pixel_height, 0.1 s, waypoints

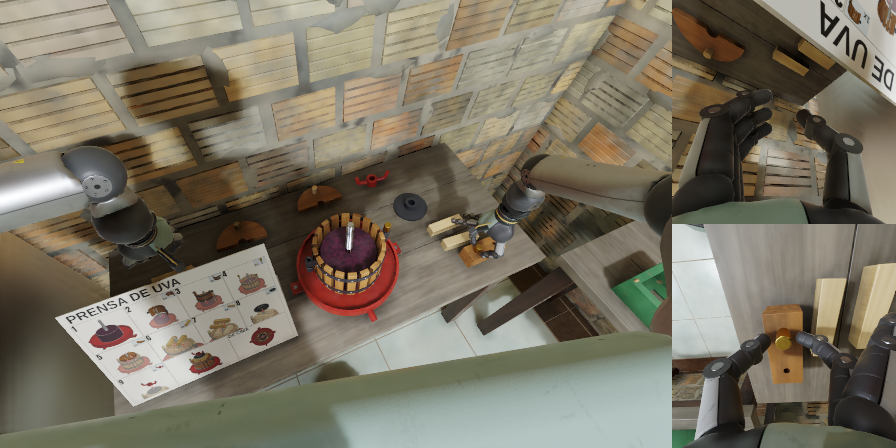R 420 800 436, -8 100 -4, -39 1 92, 29, tips 0 -25 144, 23 102 130, 0 22 146, -23 103 129. L -394 600 323, -32 91 27, -64 0 -77, 27, tips 0 23 145, 23 -22 146, 0 -21 147, -23 -21 147. Base. Camera 873, 0 84 54, 100 0 0

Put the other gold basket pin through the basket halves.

R478246073500499501495t500502500i500501500m500497500r500501500 L155247273500501500501t500500500i500500500m500499500r500500500 B501499500
